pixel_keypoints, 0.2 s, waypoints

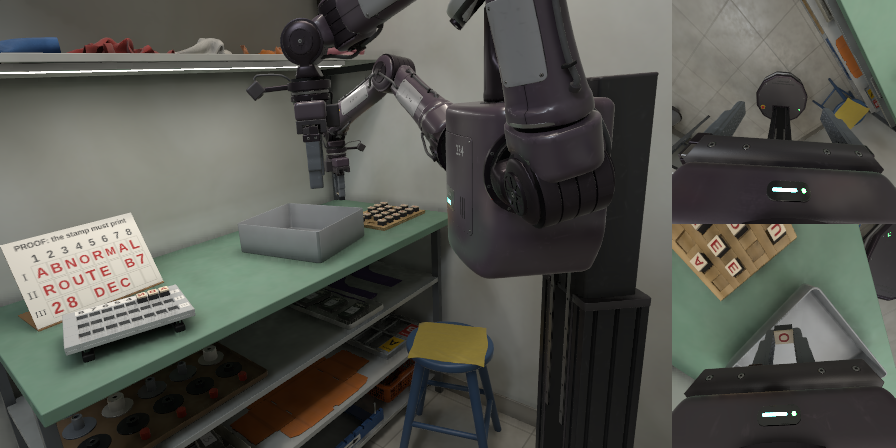R 15 -108 1527, 10 96 26, 31 22 -93, 26. L -31 -84 762, 8 96 27, -1 -27 96, 110. Base. Camera 469, -8 -96 -27

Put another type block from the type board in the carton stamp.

R500399500502450497505452503 L474316500 B506503520
